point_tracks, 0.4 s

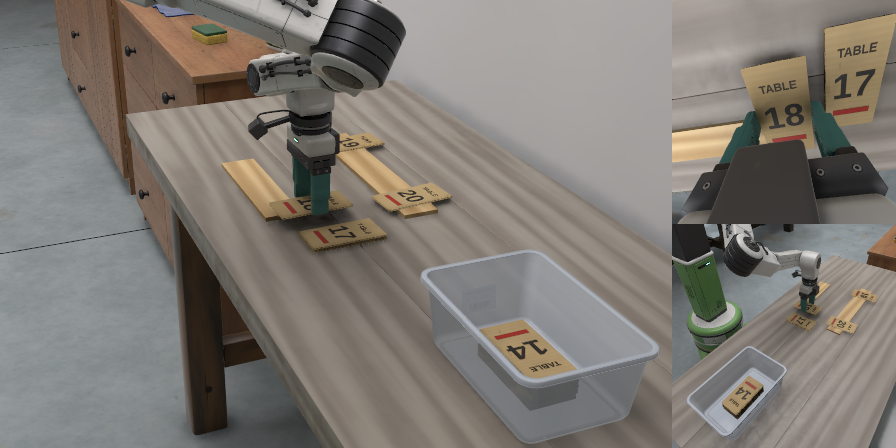R -42 -43 1598, 0 90 44, 40 40 -82, 66. Base. Camera 1498, 0 -90 -44
0: (309.6, 129.8, 1.546)
1: (300.5, 187.6, 1.634)
2: (320.0, 207.0, 1.563)
base: (0.000, 0.000, 0.000)

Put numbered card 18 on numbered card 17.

0: (317.5, 132.4, 1.534)
1: (308.5, 190.7, 1.621)
2: (327.8, 209.9, 1.552)
